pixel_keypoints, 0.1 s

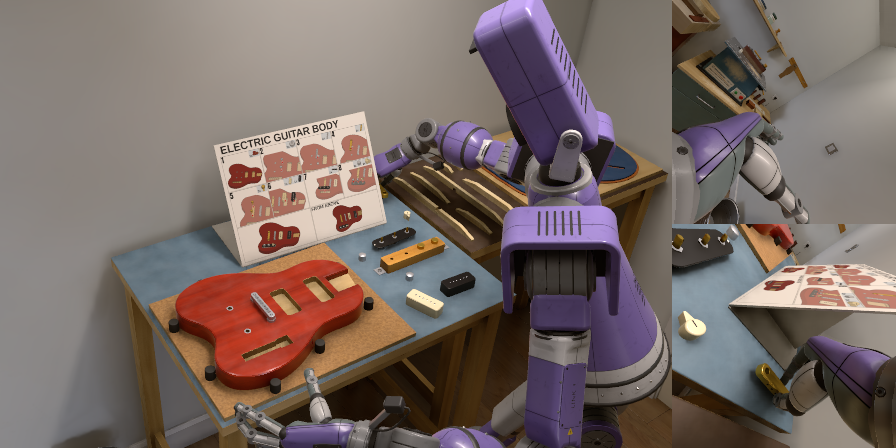R 120 -111 2147, -22 49 84, -91 19 -36, 4, tips 15 34 124, 16 62 125, 6 44 66, -10 41 57. L -89 252 1142, -54 -51 66, 84 -38 39, 96, tips 15 12 123, 21 -106 124, 4 -106 125, -13 -107 122. Base. Camera 1181, 5 -81 -58

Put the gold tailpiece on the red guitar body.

R561393492550428491546431493t501513496i501488496m500500497r500500499 L482835500
